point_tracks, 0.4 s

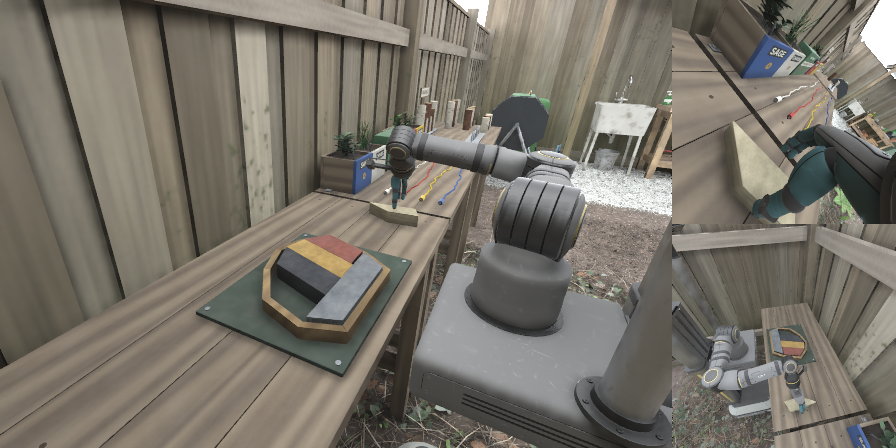R 178 -69 1011, -2 91 42, 35 -39 85, 66, tips 13 0 105, 18 78 105, 3 79 105. Base. Camera 1260, 3 -91 -42
0: (400.7, 158.7, 0.961)
1: (393.4, 204.5, 0.975)
2: (399.2, 194.6, 1.048)
3: (0.013, 0.000, 0.105)
4: (0.018, 0.078, 0.105)
5: (0.003, 0.079, 0.105)
base: (0.000, 0.000, 0.000)

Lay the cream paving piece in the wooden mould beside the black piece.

0: (399.6, 166.3, 0.970)
1: (392.3, 211.5, 0.984)
2: (397.9, 201.5, 1.057)
3: (0.013, 0.001, 0.105)
4: (0.018, 0.077, 0.105)
5: (0.004, 0.078, 0.105)
